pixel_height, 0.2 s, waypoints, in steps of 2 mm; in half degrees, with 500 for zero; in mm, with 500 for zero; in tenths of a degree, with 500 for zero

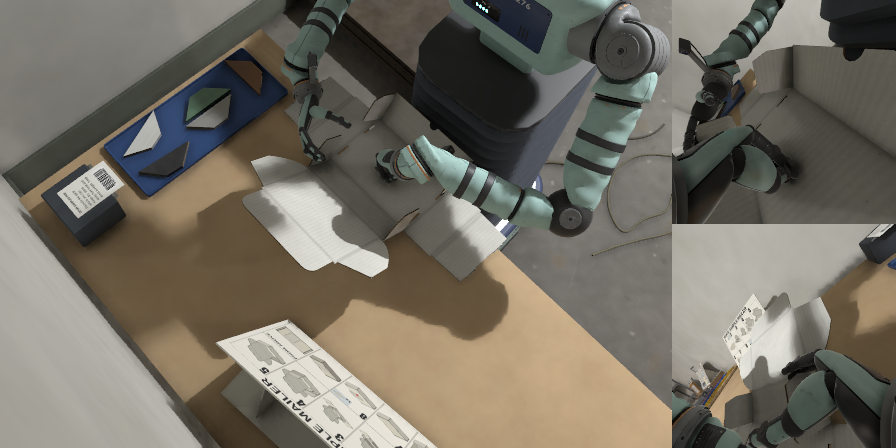R 3 1302 764, 76 1 -65, -63 24 -74, 73, tips 13 -3 104, 18 82 106, 4 83 105. L 130 1382 719, 9 99 -10, 70 -14 -71, 0, tips 11 -41 101, 17 -35 103, 4 -40 103. Base. Camera 2194, 1 92 40, 100 -1 0

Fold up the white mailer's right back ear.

R339135447493500506501t500500500i500501500m499499500 L391179402500500499501t507470479i498519487m500511494
